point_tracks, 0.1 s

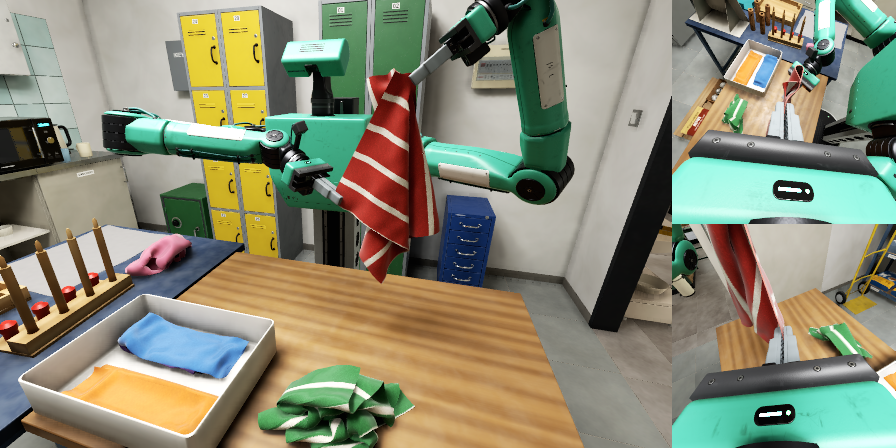R 5 -56 676, 71 58 -39, -62 25 -75, 2. L 143 -260 560, -76 58 29, 7 -36 93, 3. Base. Camera 516, 0 -93 -38
0: (299.8, 167.7, 0.723)
1: (340.4, 195.9, 0.684)
2: (334.1, 197.8, 0.667)
10: (476.7, 24.1, 0.526)
11: (415.1, 76.2, 0.570)
12: (417.3, 75.3, 0.549)
base: (0.000, 0.000, 0.000)

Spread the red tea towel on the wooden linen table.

0: (292.9, 165.0, 0.724)
1: (331.6, 195.0, 0.686)
2: (325.7, 196.5, 0.671)
10: (476.9, 23.9, 0.526)
11: (415.2, 76.0, 0.572)
12: (417.6, 75.0, 0.548)
